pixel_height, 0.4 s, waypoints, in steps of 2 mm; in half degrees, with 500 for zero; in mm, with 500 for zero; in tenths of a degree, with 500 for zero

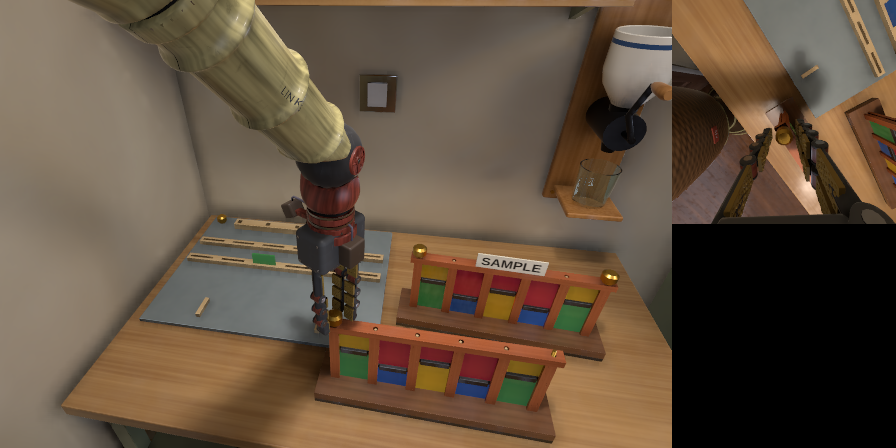R -13 492 459, 0 100 0, 66 0 75, 38. Base. Camera 1490, -1 57 82, 100 2 0

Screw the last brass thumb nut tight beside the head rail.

R322284518501489501500 B501500500
